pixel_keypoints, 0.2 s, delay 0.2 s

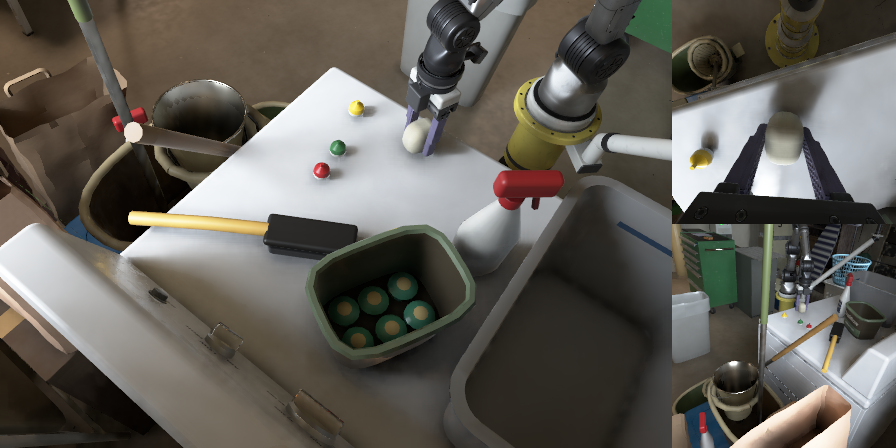R 147 -152 906, -5 50 86, 51 76 -41, 45. Camera 1637, 5 -50 -86

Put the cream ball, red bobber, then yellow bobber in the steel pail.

R586259473559322474583356479
